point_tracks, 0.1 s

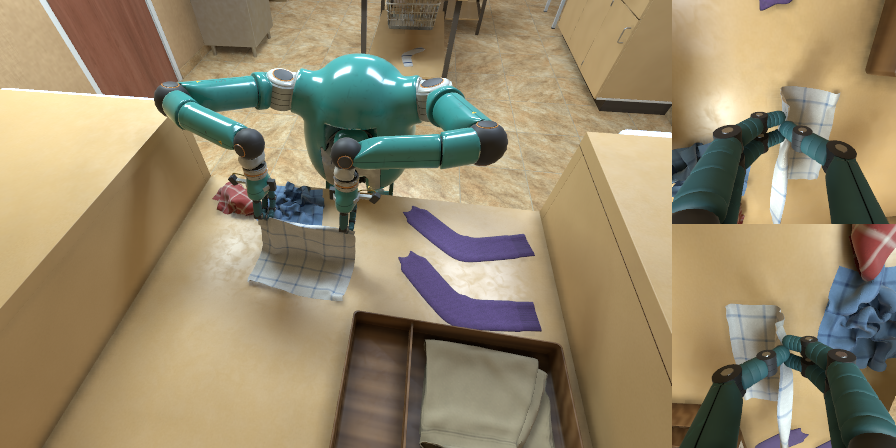R -198 -23 987, 3 71 71, 21 -69 69, 0, tips 0 -3 141, 12 6 145, -12 6 144. L 28 12 944, 2 72 69, -22 68 -70, 0, tips 0 4 142, 12 -6 145, -12 -6 145. Base. Camera 878, -5 -64 -77
0: (257.2, 181.4, 0.902)
1: (263.8, 217.5, 0.980)
2: (266.3, 212.7, 0.994)
3: (0.000, -0.003, 0.141)
4: (0.012, 0.006, 0.145)
5: (-0.012, 0.006, 0.144)
10: (345.5, 193.0, 0.860)
11: (344.8, 230.1, 0.937)
12: (346.2, 225.0, 0.951)
13: (0.000, 0.004, 0.142)
14: (0.012, -0.006, 0.145)
15: (-0.012, -0.006, 0.145)
base: (0.000, 0.000, 0.000)

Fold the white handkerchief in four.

0: (257.6, 181.8, 0.906)
1: (264.2, 217.7, 0.984)
2: (266.7, 212.9, 0.997)
3: (0.000, 0.009, 0.134)
4: (0.012, -0.006, 0.139)
5: (-0.012, -0.006, 0.138)
10: (345.4, 193.3, 0.863)
11: (344.7, 230.3, 0.939)
12: (346.1, 225.2, 0.953)
13: (0.000, -0.011, 0.134)
14: (0.012, 0.008, 0.138)
15: (-0.012, 0.008, 0.138)
